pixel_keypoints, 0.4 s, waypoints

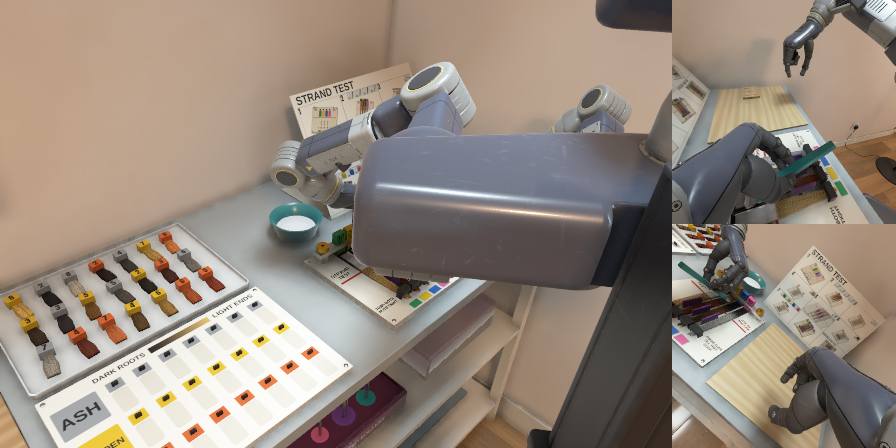R 374 -67 1099, -3 83 55, -81 -35 48, 21, tips 15 22 125, 15 72 126, 6 43 74, -10 40 66, -21 39 59. L 96 29 1037, 44 90 7, -71 39 -59, 9, tips 15 -33 124, 24 -56 126, 6 -57 125, -10 -43 56, -22 -42 51. Base. Camera 692, 3 -83 -56

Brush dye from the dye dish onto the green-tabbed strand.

R689372500685455501669447498t500500500i500500500m500500500r500500500l500500500 L533449482557535484563528479t502482494i497511496m499508497r500500500l501500500 B500500500
